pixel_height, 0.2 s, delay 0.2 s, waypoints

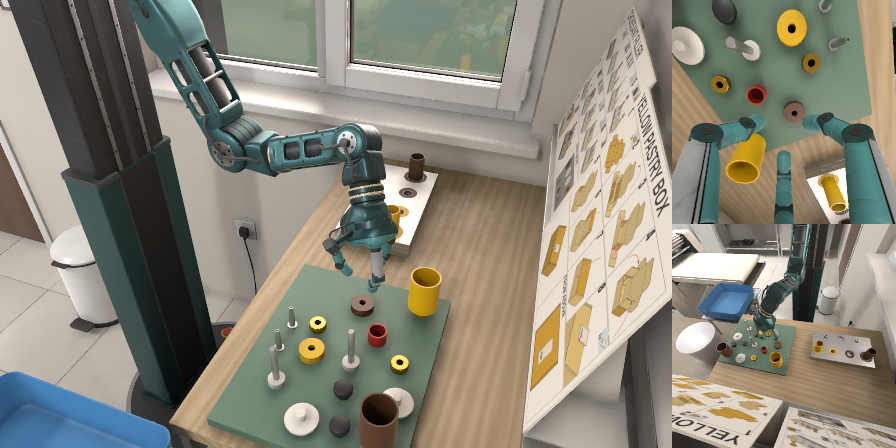R 51 662 706, 0 100 1, -26 -1 96, 51, tips 0 -34 152, 29 17 152, -29 17 152. Base. Camera 810, 0 61 79, 100 1 0

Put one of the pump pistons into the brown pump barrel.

R352310147499488500501t500500500i501500500m501500500 B500500500
